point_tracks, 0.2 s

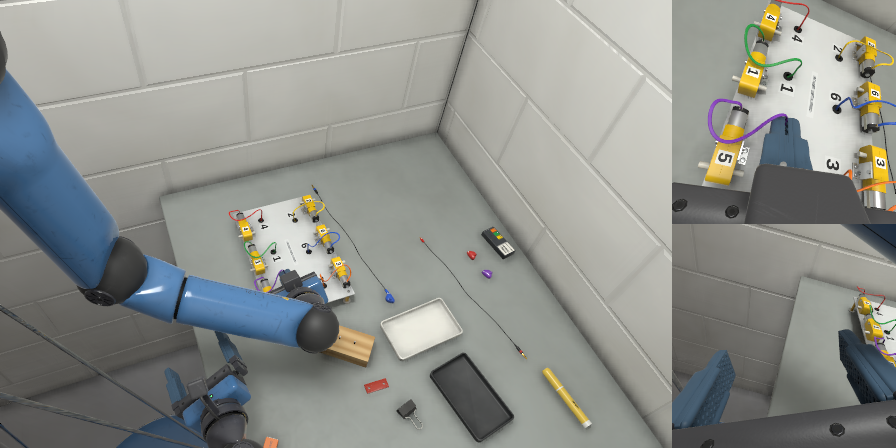R -233 225 895, -46 -50 73, 79 -61 8, 94. L -97 108 1055, -29 -26 92, 90 -40 17, 1. Base. Camera 983, 8 -61 -79
0: (218.8, 410.4, 0.808)
1: (169.7, 377.9, 0.891)
2: (224.2, 335.1, 0.900)
10: (300.1, 301.5, 0.944)
11: (290.9, 275.3, 1.057)
12: (281.2, 279.7, 1.053)
base: (0.000, 0.000, 0.000)

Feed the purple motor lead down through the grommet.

10: (300.2, 303.1, 0.947)
11: (290.6, 278.3, 1.060)
12: (281.2, 282.1, 1.056)
